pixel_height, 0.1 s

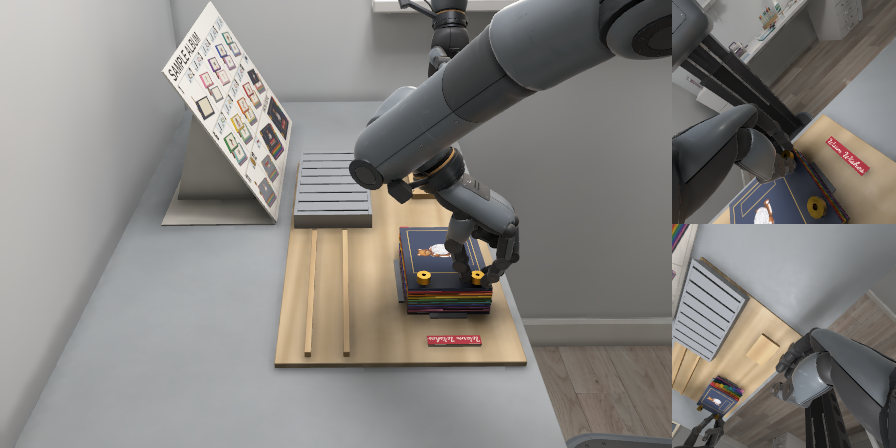R 188 432 1132, -1 26 -97, 1 97 26, 15, tips 17 31 124, 25 63 125, 6 62 125, -13 40 66. L 178 511 700, 0 100 0, -98 0 19, 10, tips 16 -31 124, 24 -58 125, 6 -58 124, -14 -43 57. Base. Camera 582, -1 53 85, 100 1 0

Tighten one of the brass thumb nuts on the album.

R444093150500500500501t500500500i500500500m500500500r500500500 L476270072499515500490t500497499i500502499m500501500r500501500 B500500500
